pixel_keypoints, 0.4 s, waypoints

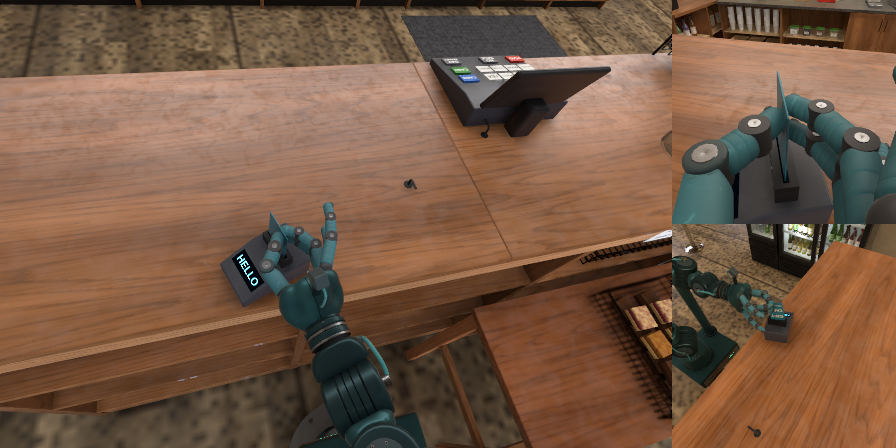R -82 24 558, -44 -78 44, 90 -33 29, 0, tips 0 -8 143, 35 78 145, 12 7 146, -12 6 147, -35 78 145. Camera 654, 15 -48 -86

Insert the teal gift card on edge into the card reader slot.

R475620509439528524450521523t500513494i500501499m500488494r500487494l500501499
